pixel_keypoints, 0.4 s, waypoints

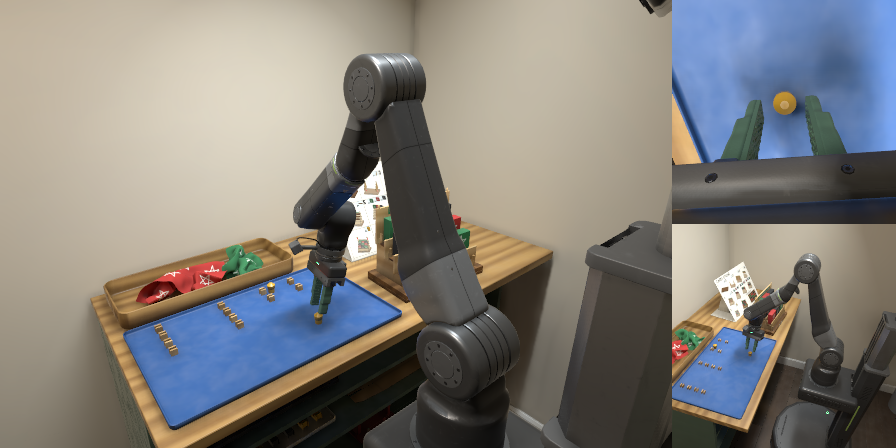R -41 195 1049, -19 95 25, -46 -31 83, 35. Base. Camera 618, -2 -93 -36

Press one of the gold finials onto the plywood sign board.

R491564509487639509477623509 B500500500
